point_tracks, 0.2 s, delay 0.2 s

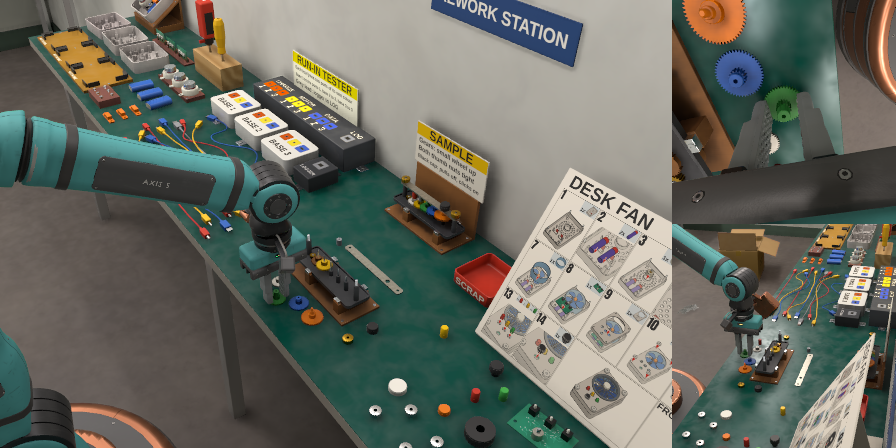R -111 127 1204, 0 80 60, -82 34 -46, 23. Camera 1639, 0 -80 -60
0: (271.6, 240.5, 1.132)
1: (285.3, 287.0, 1.213)
2: (264.9, 296.0, 1.194)

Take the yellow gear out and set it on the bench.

0: (270.9, 227.2, 1.115)
1: (284.8, 275.3, 1.197)
2: (264.1, 284.2, 1.177)
